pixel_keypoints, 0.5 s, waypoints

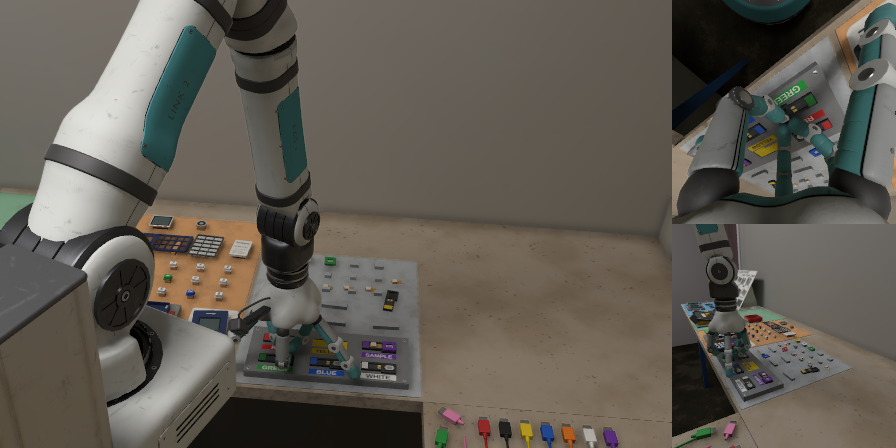R -76 203 1180, -4 84 53, 7 -53 85, 10, tips 0 -12 133, 107 -35 135, 8 11 133, -8 11 132, -106 -35 135. Base. Camera 822, 4 -85 -53

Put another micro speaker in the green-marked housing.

R450605503449705505450689501t500501499i500500500m499498499r501499499l500500500 B500500500
